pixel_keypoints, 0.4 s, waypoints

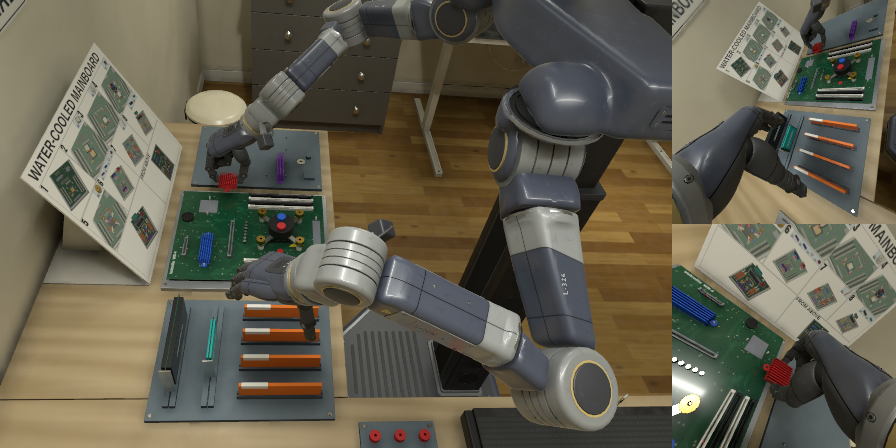R -236 -101 1140, -10 69 72, -99 -3 -10, 21, tips 15 21 124, 14 69 125, 6 45 63, -10 43 56, -22 42 50. L -80 121 755, -10 69 72, 75 53 -40, 96, tips 15 12 123, 21 -106 124, 4 -106 125, -13 -107 122, -28 -104 102. Base. Camera 825, 10 -69 -72

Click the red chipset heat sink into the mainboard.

R366389468377456469365455470t500515497i502485496m500499500r500500500l500500500 L446544500473661500416590500 B500500500
